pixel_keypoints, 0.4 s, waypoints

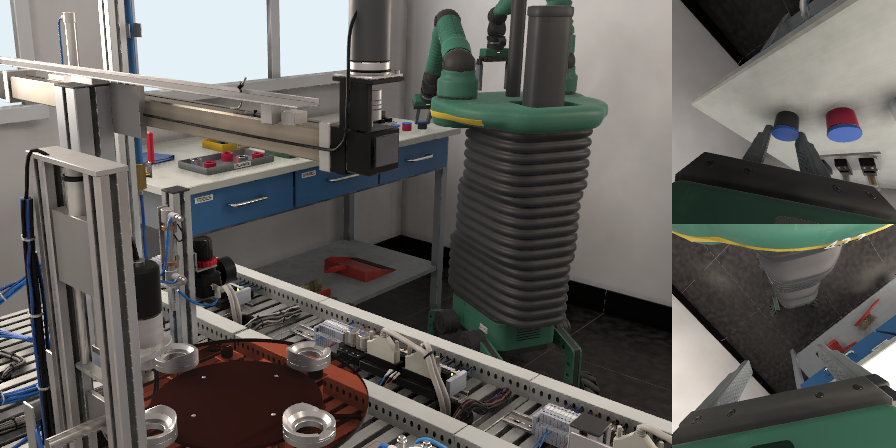R 602 -526 2950, 0 96 29, -94 10 -33, 110. L 367 -439 3270, -6 55 83, -100 2 -9, 40. Base. Camera 569, 0 -96 -29

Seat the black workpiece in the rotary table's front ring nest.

R657247500669293500640295500 L589293492578323491588322492
